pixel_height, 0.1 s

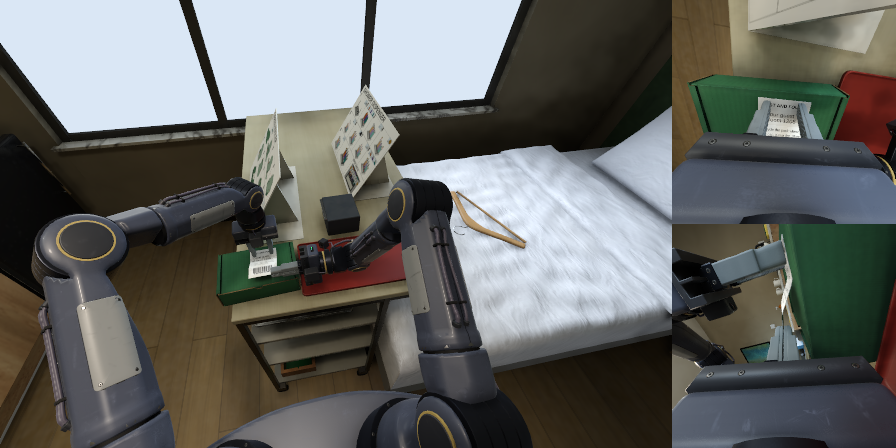R -162 638 417, -98 5 -19, 8 99 -15, 0. L -215 650 498, -1 100 4, 97 0 24, 38. Base. Head -12 47. Camera 728, 0 73 68, 100 0 0

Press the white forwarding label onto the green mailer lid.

R275271090500500500513 L262252070500500500500 B500500500
